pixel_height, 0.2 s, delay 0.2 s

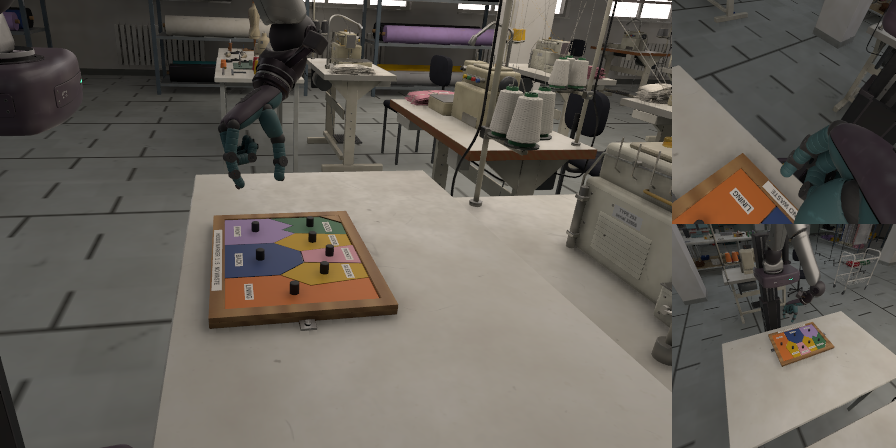R -104 246 723, 22 93 -29, -81 1 -58, 32, tips 15 14 124, 15 79 126, 6 43 74, -10 40 66, -22 39 60. Base. Camera 427, 2 40 91, 100 -4 0

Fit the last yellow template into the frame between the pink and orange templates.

done
